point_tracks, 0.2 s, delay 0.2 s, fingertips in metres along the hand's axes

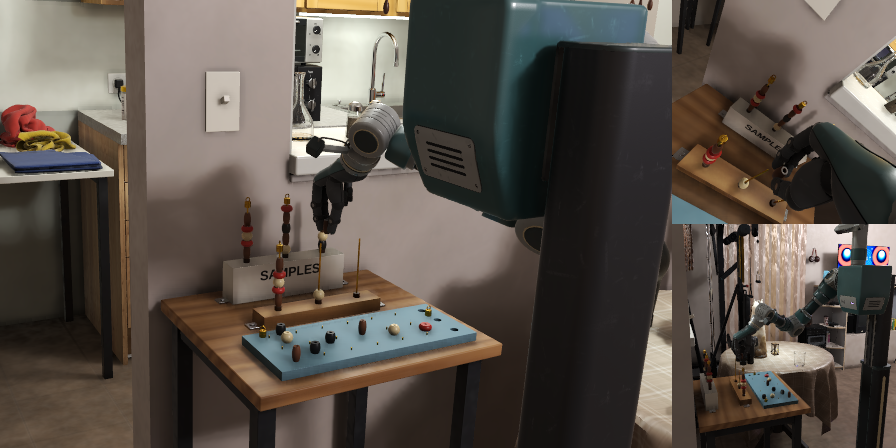R -14 1 1475, -7 95 31, -50 -30 81, 7, tips 15 35 124, 24 57 126, 7 56 125, -10 41 61, -21 40 55. Base. Camera 574, 5 -96 -26
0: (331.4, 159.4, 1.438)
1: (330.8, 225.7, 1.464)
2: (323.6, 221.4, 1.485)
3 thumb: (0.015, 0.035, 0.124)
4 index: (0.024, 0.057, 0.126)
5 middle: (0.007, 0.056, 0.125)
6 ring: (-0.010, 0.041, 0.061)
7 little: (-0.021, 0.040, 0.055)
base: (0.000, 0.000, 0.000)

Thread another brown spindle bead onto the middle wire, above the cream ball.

0: (325.8, 156.8, 1.445)
1: (324.3, 222.2, 1.473)
2: (318.9, 219.0, 1.490)
3 thumb: (0.016, 0.040, 0.123)
4 index: (0.023, 0.054, 0.124)
5 middle: (0.007, 0.054, 0.125)
